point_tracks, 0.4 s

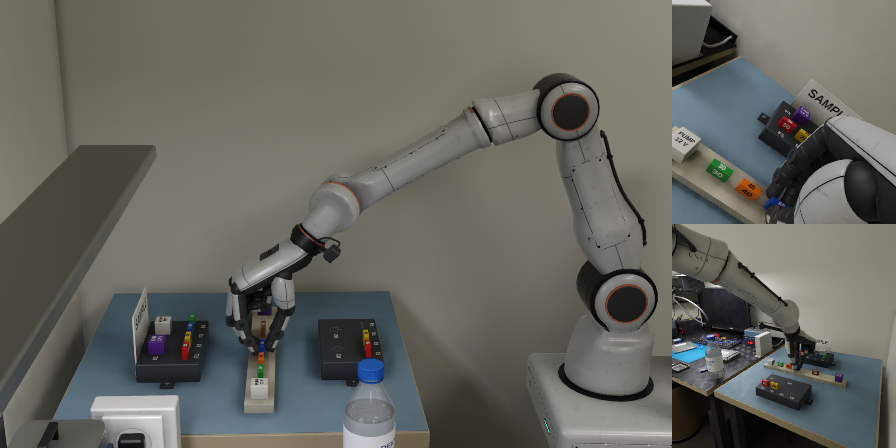R -134 212 1547, -3 95 31, -100 -1 -5, 4, tips 22 52 176, 33 77 178, 9 77 177, -14 57 89, -30 56 79. Camera 734, 1 -95 -31
0: (260.2, 278.6, 1.510)
1: (266.9, 340.7, 1.547)
2: (253.6, 340.6, 1.546)
3: (0.022, 0.052, 0.176)
4: (0.033, 0.077, 0.178)
5: (0.009, 0.077, 0.177)
6: (-0.014, 0.057, 0.089)
7: (-0.030, 0.056, 0.079)

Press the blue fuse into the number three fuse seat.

0: (276.6, 246.0, 1.501)
1: (281.7, 309.2, 1.539)
2: (270.5, 309.1, 1.538)
3: (0.024, 0.069, 0.171)
4: (0.032, 0.069, 0.175)
5: (0.009, 0.071, 0.174)
6: (-0.014, 0.058, 0.083)
7: (-0.030, 0.058, 0.075)
